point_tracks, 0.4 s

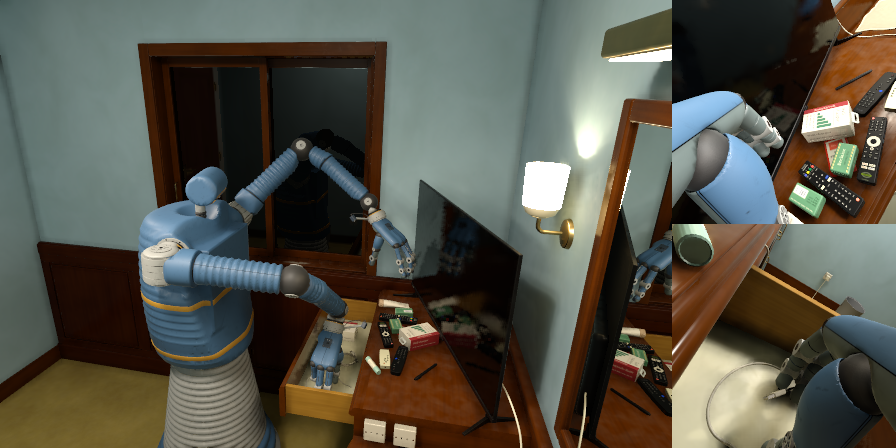R -23 663 1736, -1 95 32, -39 29 -88, 70, tips 27 28 198, 42 128 199, 11 119 199, -18 65 106. L 241 198 1953, -2 95 31, -76 -21 61, 154, tips 26 17 196, 37 -167 198, 7 -168 200, -22 -169 194. Camera 1195, 1 -95 -31
0: (329.5, 360.1, 1.698)
1: (333.7, 378.2, 1.776)
2: (325.0, 391.9, 1.697)
3: (0.027, 0.028, 0.198)
4: (0.042, 0.128, 0.199)
5: (0.011, 0.119, 0.199)
6: (-0.018, 0.065, 0.106)
10: (388.8, 241.6, 1.915)
11: (372.0, 260.9, 2.006)
12: (403.5, 271.3, 1.900)
13: (0.026, 0.017, 0.196)
14: (0.037, -0.167, 0.198)
15: (0.007, -0.168, 0.200)
16: (-0.022, -0.169, 0.194)

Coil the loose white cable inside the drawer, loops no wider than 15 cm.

0: (329.9, 360.5, 1.700)
1: (328.2, 384.1, 1.745)
2: (330.8, 386.9, 1.729)
3: (0.031, 0.077, 0.185)
4: (0.040, 0.101, 0.196)
5: (0.010, 0.092, 0.192)
6: (-0.018, 0.065, 0.100)
10: (388.8, 241.6, 1.915)
11: (372.1, 261.0, 2.006)
12: (403.6, 271.3, 1.899)
